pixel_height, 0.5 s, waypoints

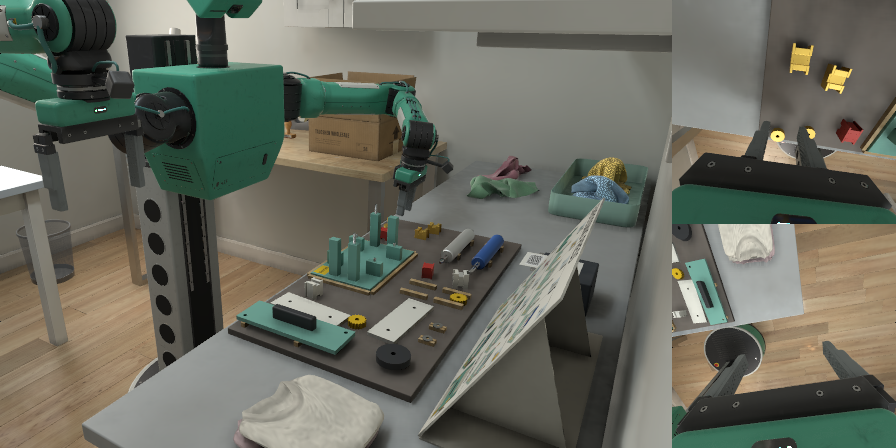R -313 212 685, 0 100 0, -51 0 -86, 110. L 191 481 1389, -12 99 8, -51 0 -86, 40. Base. Camera 546, 0 36 93, 100 -1 0

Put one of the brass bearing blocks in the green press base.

R100188334500500500500 L430205087500495499500
